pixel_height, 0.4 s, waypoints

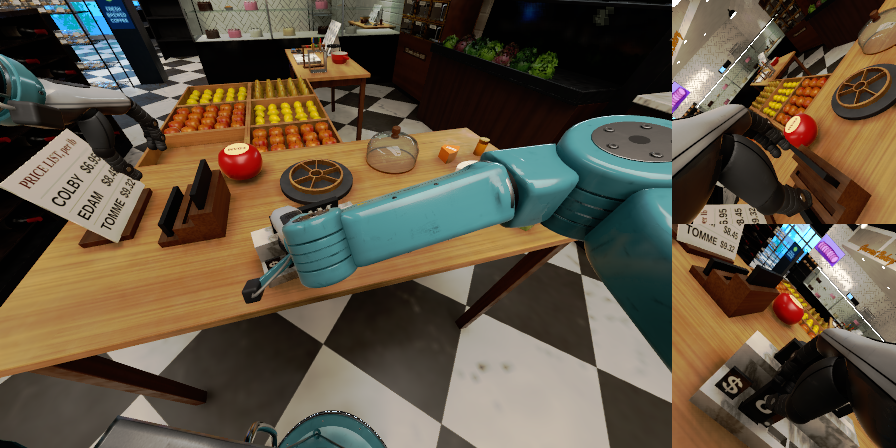R -89 356 272, -8 97 21, -42 -22 88, 8, tips 15 35 124, 21 57 125, 4 58 125. L -314 194 333, -2 98 20, -8 20 -98, 54, tips 15 -12 124, 21 -81 126, 4 -82 125. Base. Camera 448, 0 73 68, 100 0 0

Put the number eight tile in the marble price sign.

R291248082501500501492t501512496i499493498m500497499 L145156254500500500501t500500500i500500500m500500500 B500500500
